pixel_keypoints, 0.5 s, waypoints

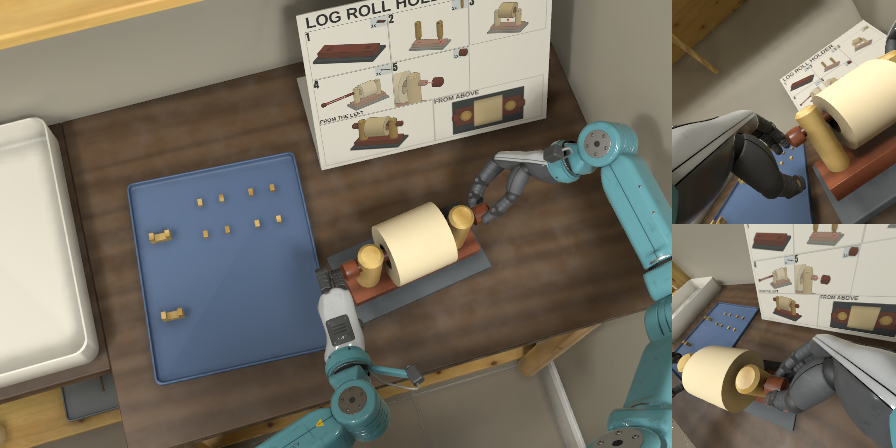R 233 -24 1336, -55 79 28, -41 -55 73, 22, tips 17 27 125, 20 65 126, 4 64 125. L 7 111 1304, -2 -21 98, 36 91 20, 46, tips 16 -16 124, 21 -77 126, 4 -77 125. Base. Camera 1370, 0 -34 -94

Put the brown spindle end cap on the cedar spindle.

R690385499652488499636465501t500498500i500501500m500501500 L506644500512635501495574499t500501501i500500500m500500500 B499500500
